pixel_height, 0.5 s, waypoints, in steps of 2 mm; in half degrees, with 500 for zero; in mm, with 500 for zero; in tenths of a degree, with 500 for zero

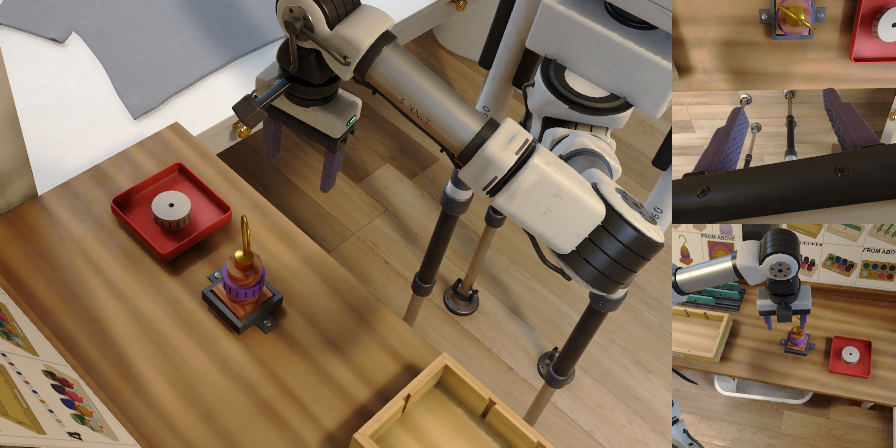R 39 701 657, 0 100 -1, -84 1 55, 70. Base. Camera 1784, 9 77 63, 99 -12 0

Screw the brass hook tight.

done
